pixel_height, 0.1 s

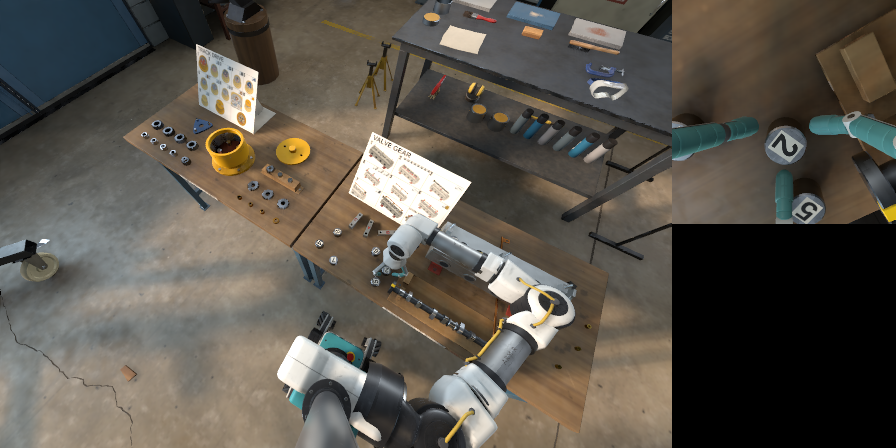R 198 987 283, 0 100 0, -6 0 -100, 50, tips 0 -31 200, 27 15 200, -27 16 200. Base. Camera 1012, 0 90 44, 100 0 0

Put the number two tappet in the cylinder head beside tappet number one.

R386269025500500500489t500505500i495497500m505497500
